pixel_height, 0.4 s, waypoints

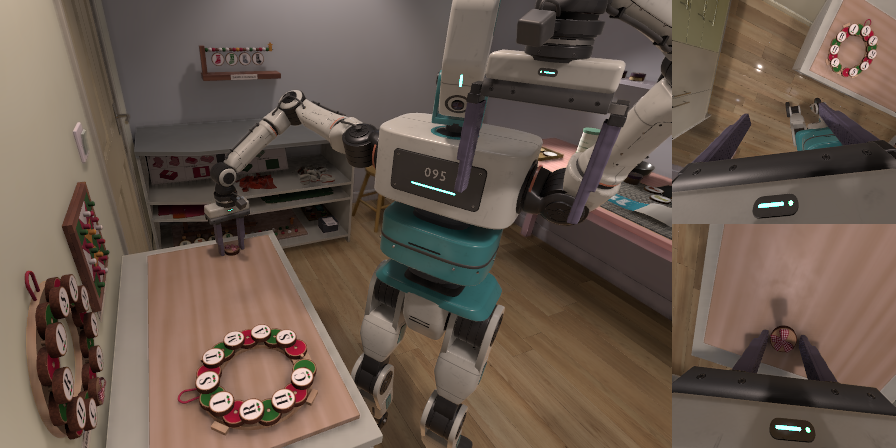R -317 716 1079, 0 100 0, -80 0 -60, 57. L 238 209 456, 0 100 0, -82 0 57, 128. Base. Camera 745, 2 49 87, 100 -4 0

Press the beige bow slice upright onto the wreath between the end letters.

R231247029500500500480 L514195536 B500500500
